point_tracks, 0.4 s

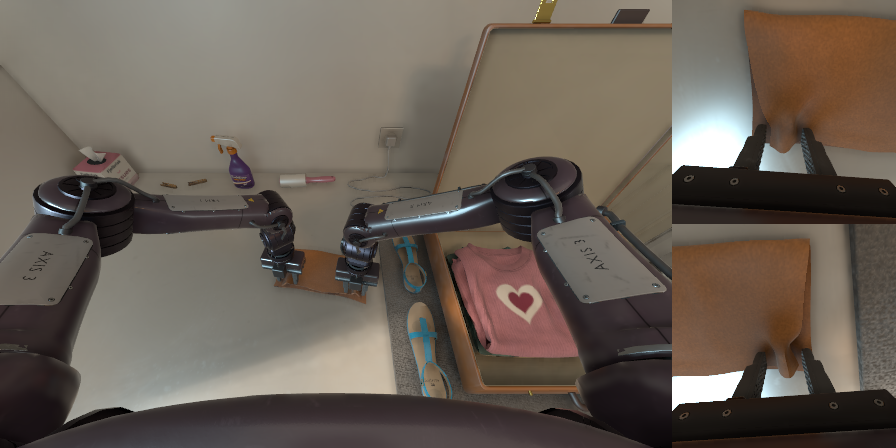R 56 191 741, -1 67 74, 98 14 -12, 40. L -145 163 761, -2 67 74, 99 14 -10, 40. Base. Head 0 52. Camera 725, 0 -62 -79
0: (357.0, 265.8, 0.652)
1: (343.9, 286.6, 0.744)
2: (364.4, 290.0, 0.737)
10: (281.3, 254.0, 0.672)
11: (296.5, 278.7, 0.758)
12: (277.2, 275.5, 0.764)
base: (0.000, 0.000, 0.000)
head: (0.001, 0.902)

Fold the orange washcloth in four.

0: (362.5, 266.4, 0.650)
1: (345.3, 286.7, 0.743)
2: (372.7, 291.3, 0.734)
10: (276.1, 253.5, 0.673)
11: (295.1, 278.7, 0.758)
12: (269.4, 274.4, 0.766)
head: (0.003, 0.902)
